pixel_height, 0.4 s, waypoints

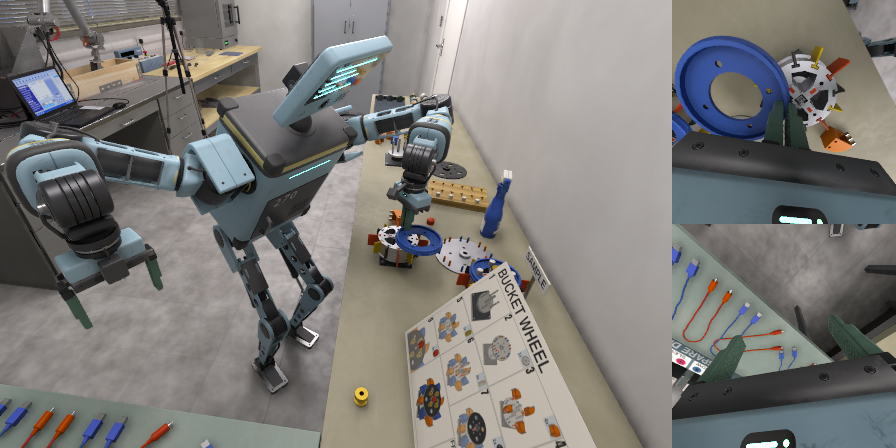R -360 468 423, 0 100 0, 65 0 76, 110. L 225 565 826, 0 100 0, -45 0 89, 5. Base. Camera 708, 2 57 82, 100 -3 0

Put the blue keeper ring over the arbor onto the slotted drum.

R122300240500500500500 L405224144500500500495 B471515573
